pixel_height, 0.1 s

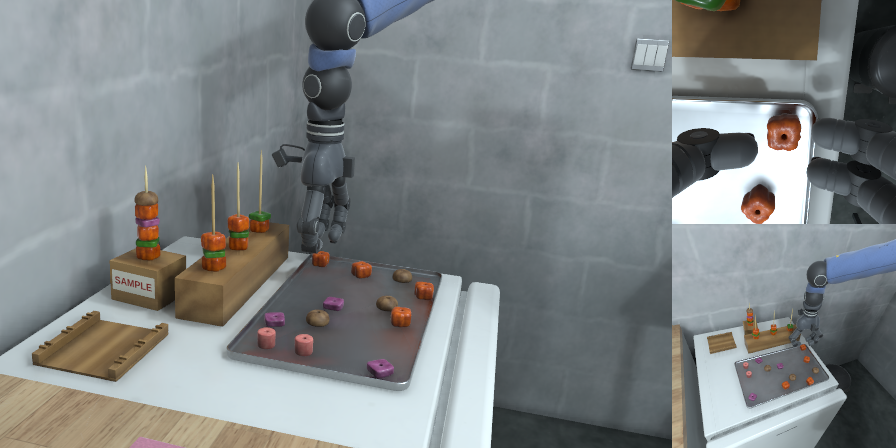R -4 378 1055, 1 100 1, 28 -1 96, 34, tips 0 -29 159, 15 27 160, -15 27 160. Base. Camera 419, 2 31 95, 100 -6 0

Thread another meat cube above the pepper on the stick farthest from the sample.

R319248031500499500500t500500500i500500500m500500500 B500500500
